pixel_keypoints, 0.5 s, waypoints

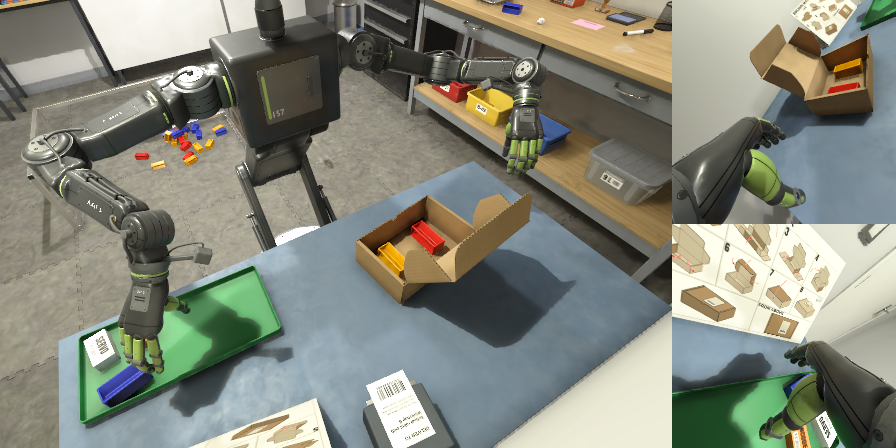R -317 218 677, 4 66 75, -19 74 -64, 96, tips 15 -12 123, 21 106 124, 4 106 125, -12 107 121, -28 104 102. L 464 -170 943, 1 79 62, 19 -61 77, 80, tips 15 1 124, 21 -94 126, 4 -95 125, -13 -95 121, -28 -96 106. Base. Camera 760, -4 -67 -74

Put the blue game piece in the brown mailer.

R237680470304685460243755488t500500500i500499500m500500500r500499500l500500500 L685339500t500500500i500500500m500500500r500500500l500500501 B500500500
